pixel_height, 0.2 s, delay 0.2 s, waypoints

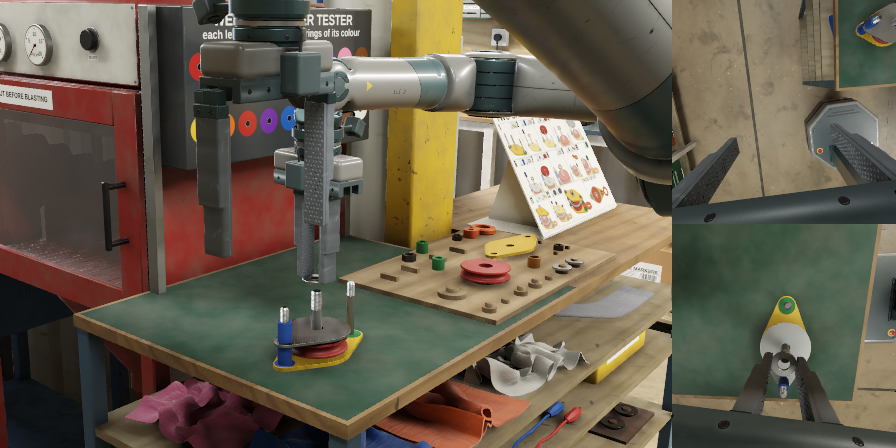R -22 351 1105, 0 100 0, 70 0 -71, 32. L -57 192 738, 0 100 0, 58 0 81, 128. Base. Camera 474, 0 25 97, 100 -2 0

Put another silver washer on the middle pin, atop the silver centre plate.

R319287098500500500492 L270225282500500500500 B500500500
